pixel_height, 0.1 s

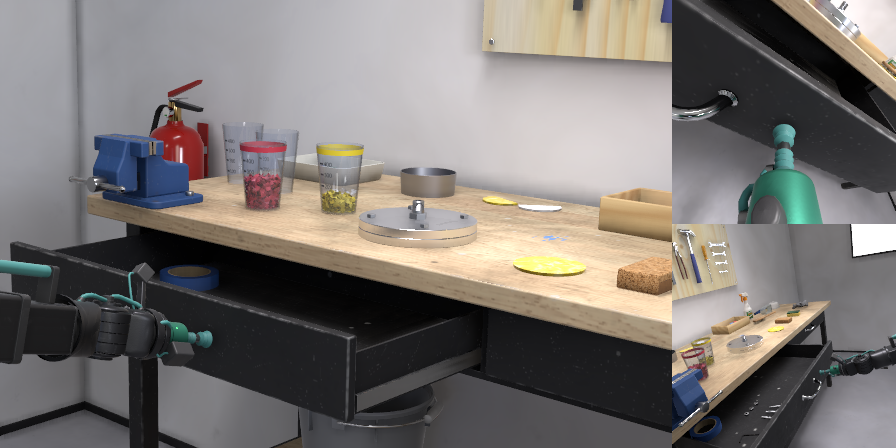R -178 494 1567, 63 28 72, 66 -68 -31, 40. Camera 547, 0 20 98, 100 -2 0

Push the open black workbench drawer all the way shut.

R213336053503500498500
